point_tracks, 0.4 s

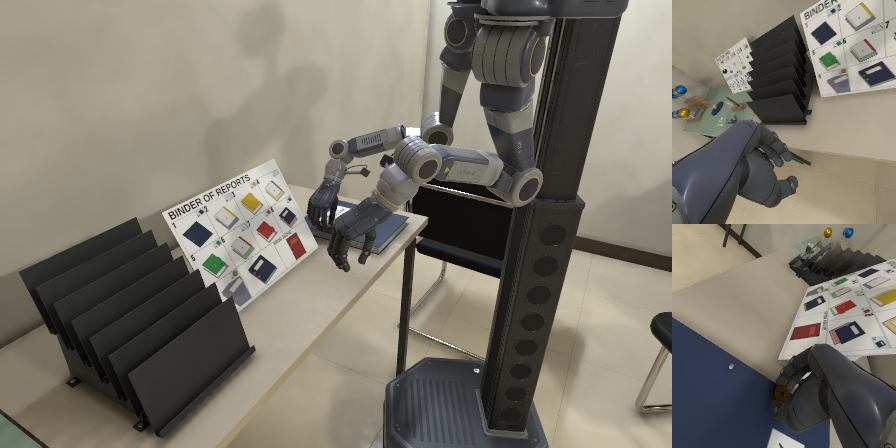R -27 5 1483, 1 88 47, -53 40 -75, 18, tips 14 29 124, 21 63 125, 4 63 124, -13 60 122, -28 62 109. L 34 70 936, 1 89 46, 99 -9 14, 20, tips 15 -29 124, 21 -64 126, 4 -64 125, -12 -65 122, -28 -67 109. Base. Camera 739, -1 -88 -47
0: (325.8, 189.7, 1.427)
1: (329.6, 222.0, 1.498)
2: (323.1, 226.9, 1.469)
3: (0.014, 0.029, 0.124)
4: (0.021, 0.063, 0.125)
5: (0.004, 0.063, 0.124)
6: (-0.013, 0.060, 0.122)
7: (-0.028, 0.062, 0.109)
10: (352.6, 203.7, 0.880)
11: (361.9, 256.9, 0.939)
12: (342.3, 258.8, 0.933)
13: (0.015, -0.029, 0.124)
14: (0.021, -0.064, 0.126)
15: (0.004, -0.064, 0.125)
16: (-0.012, -0.065, 0.122)
17: (-0.028, -0.067, 0.109)
base: (0.000, 0.000, 0.000)

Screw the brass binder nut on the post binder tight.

0: (325.5, 190.0, 1.425)
1: (329.6, 224.1, 1.484)
2: (322.8, 225.4, 1.477)
3: (0.016, 0.046, 0.119)
4: (0.021, 0.056, 0.123)
5: (0.004, 0.059, 0.123)
7: (-0.028, 0.061, 0.109)
10: (352.8, 203.8, 0.879)
11: (361.9, 257.1, 0.938)
12: (342.6, 259.0, 0.932)
13: (0.015, -0.030, 0.124)
14: (0.021, -0.065, 0.126)
